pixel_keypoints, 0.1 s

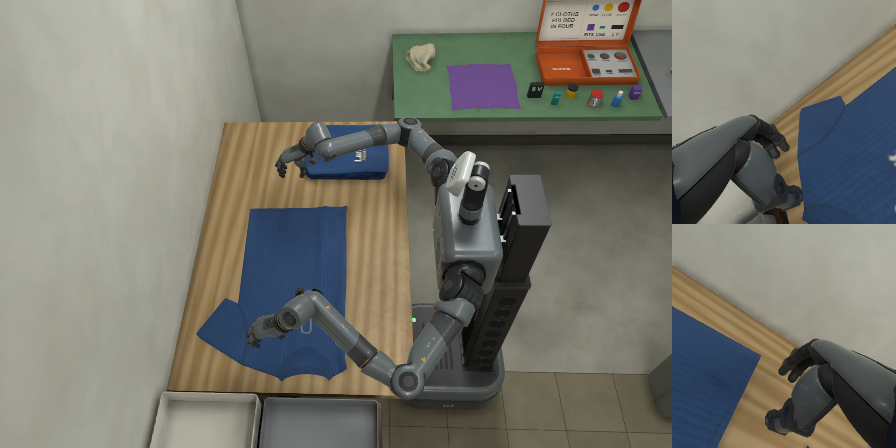R -162 -186 2082, 2 62 78, -99 -10 11, 52, tips 17 13 123, 27 81 125, 6 81 124, -16 81 121. L -201 341 1712, 5 58 81, 100 0 -6, 52, tips 17 -13 124, 27 -81 125, 6 -81 124, -16 -81 121. Base. Camera 1758, -5 -58 -81

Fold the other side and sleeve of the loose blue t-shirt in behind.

R448402490462436491440435491t500500500i500500500m500500500r500500500 L428639500447665500421664500t500500500i500500500m500500500r500500500 B500500500
